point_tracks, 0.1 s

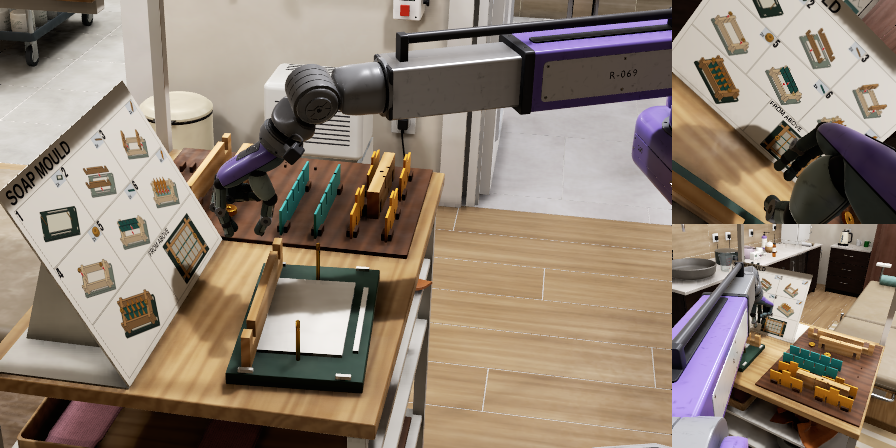R -134 4 1649, 5 89 45, -99 -1 14, 27, tips 15 27 122, 24 70 123, 6 68 123, -9 31 78, -18 32 70. Base. Camera 851, 1 -89 -45
0: (236.3, 150.6, 1.595)
1: (259.6, 225.8, 1.646)
2: (228.3, 225.3, 1.653)
3: (0.015, 0.027, 0.122)
4: (0.024, 0.070, 0.123)
5: (0.006, 0.068, 0.123)
6: (-0.009, 0.031, 0.078)
7: (-0.018, 0.032, 0.070)
base: (0.000, 0.000, 0.000)

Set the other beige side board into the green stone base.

0: (228.6, 132.6, 1.651)
1: (250.0, 206.0, 1.702)
2: (220.4, 205.1, 1.709)
4: (0.024, 0.069, 0.123)
5: (0.006, 0.068, 0.122)
7: (-0.018, 0.032, 0.071)
